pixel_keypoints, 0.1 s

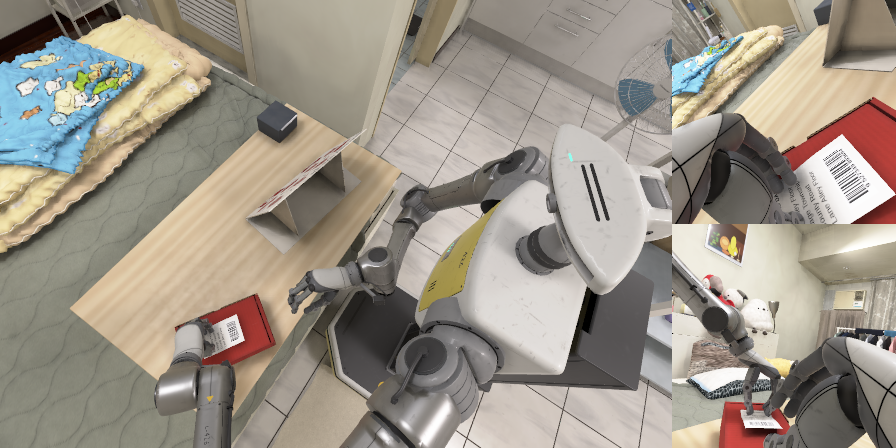R -89 218 816, -62 70 36, -75 -38 -55, 24, tips 15 30 134, 26 71 135, 7 71 135, -11 43 71. L -343 309 850, -1 38 93, 42 84 -34, 26, tips 15 -28 135, 25 -70 135, 6 -72 136, -11 -70 131. Base. Camera 1140, 11 -42 -90

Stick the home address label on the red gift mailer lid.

R492580501471627501457621501t500500500i500499500m500499500r500500499 L357668515379687510372655516t498509501i500499500m501491504r500499500 B500500500
